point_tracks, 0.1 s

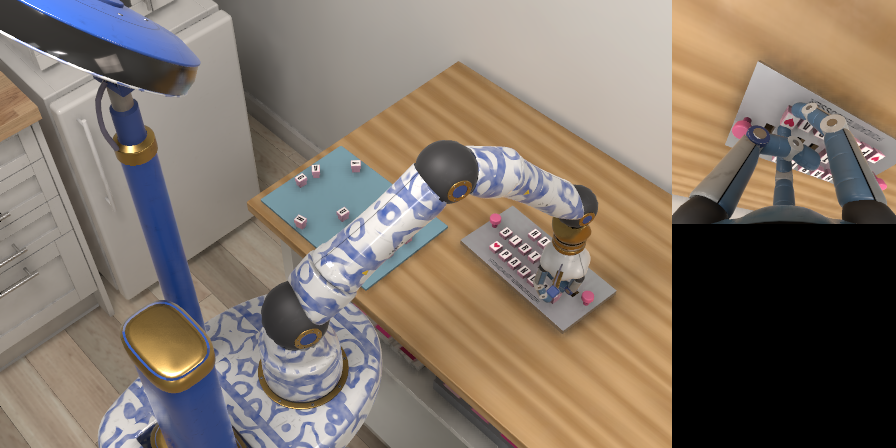R 431 134 1784, 6 66 75, -59 -58 56, 29, tips 0 29 102, 17 9 151, -17 10 151. Base. Camera 1513, -5 -64 -76
0: (565.5, 253.0, 1.694)
1: (566.9, 300.3, 1.770)
2: (548.6, 284.5, 1.798)
3: (0.000, 0.029, 0.102)
4: (0.017, 0.009, 0.151)
5: (-0.017, 0.010, 0.151)
base: (0.000, 0.000, 0.000)

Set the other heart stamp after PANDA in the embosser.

0: (565.0, 254.7, 1.698)
1: (563.6, 299.3, 1.779)
2: (551.1, 288.5, 1.798)
3: (0.000, 0.028, 0.102)
4: (0.009, 0.009, 0.148)
5: (-0.008, 0.009, 0.148)
